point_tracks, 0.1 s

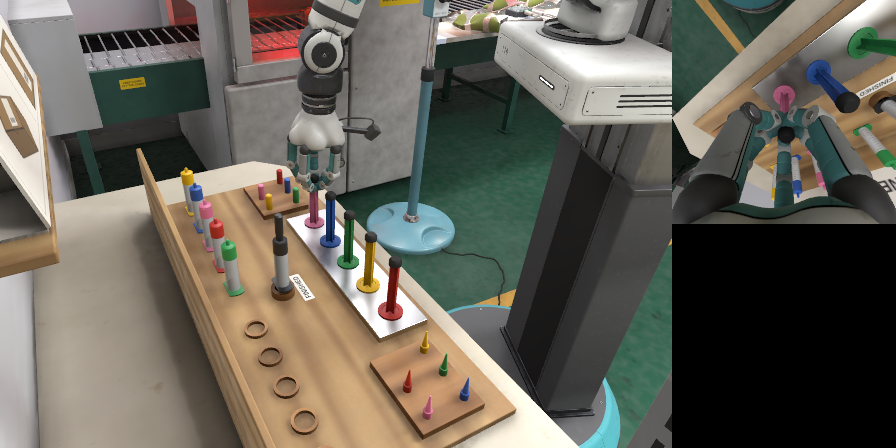R -39 -75 953, -6 83 55, -88 22 -42, 5, tips 0 -10 143, 6 -3 141, 6 9 143, -6 9 143, -6 -3 141. Base. Camera 588, 1 -83 -56
0: (317.0, 123.8, 0.887)
1: (320.6, 182.1, 0.959)
2: (308.5, 184.5, 0.948)
3: (0.000, -0.010, 0.143)
4: (0.006, -0.003, 0.141)
5: (0.006, 0.009, 0.143)
6: (-0.006, 0.009, 0.143)
7: (-0.006, -0.003, 0.141)
base: (0.000, 0.000, 0.000)

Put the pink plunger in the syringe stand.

0: (318.2, 132.1, 0.896)
1: (328.1, 187.9, 0.973)
2: (305.0, 193.0, 0.952)
3: (0.000, 0.016, 0.122)
4: (-0.025, 0.008, 0.108)
5: (-0.016, -0.022, 0.107)
6: (0.016, -0.021, 0.107)
7: (0.025, 0.009, 0.108)
